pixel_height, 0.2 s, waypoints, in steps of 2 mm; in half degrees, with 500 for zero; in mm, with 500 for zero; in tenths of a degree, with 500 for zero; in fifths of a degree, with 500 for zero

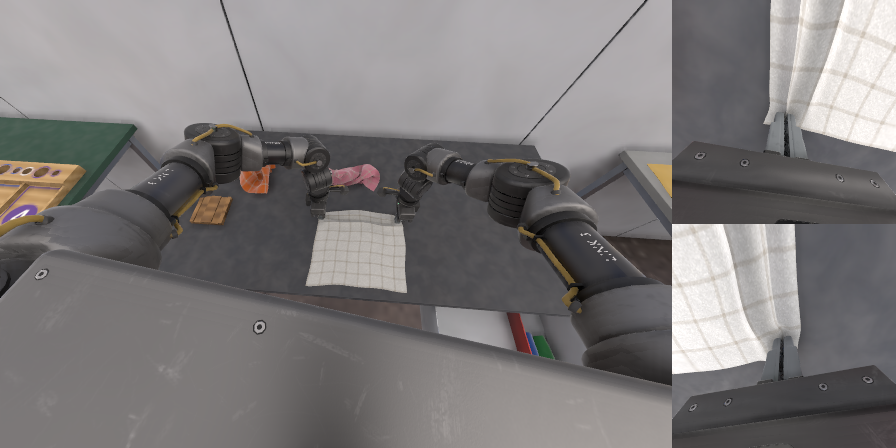R 230 710 429, 0 100 0, 7 0 100, 3. L -55 710 447, 0 100 0, -6 0 -100, 3. Base. Head 12 60. Camera 1523, 0 87 50, 100 0 0

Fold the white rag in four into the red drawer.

R397219406500500500503 L320216406500500501497 B500500500
